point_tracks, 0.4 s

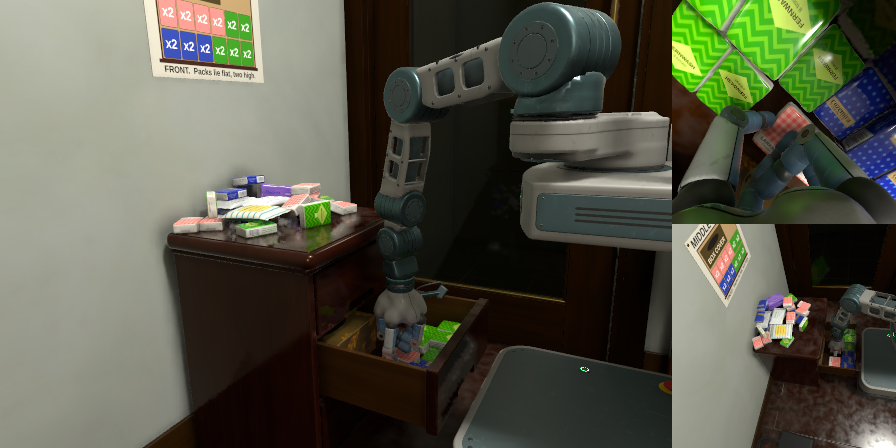R 142 286 1015, 5 96 27, -51 26 -82, 37, tips 0 -28 158, -23 0 97, 0 28 158, 15 0 129. Base. Camera 793, -4 -97 -23
0: (399.2, 303.7, 0.982)
1: (405.0, 347.7, 1.038)
2: (394.5, 360.5, 0.991)
3: (0.000, -0.028, 0.158)
4: (-0.023, 0.000, 0.097)
5: (0.000, 0.028, 0.158)
6: (0.015, 0.000, 0.129)
base: (0.000, 0.000, 0.000)

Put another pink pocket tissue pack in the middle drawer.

0: (399.1, 303.8, 0.982)
1: (406.7, 345.5, 1.047)
2: (392.5, 362.9, 0.983)
3: (0.000, -0.041, 0.157)
4: (-0.024, 0.000, 0.098)
5: (0.000, 0.036, 0.157)
6: (0.017, 0.000, 0.127)
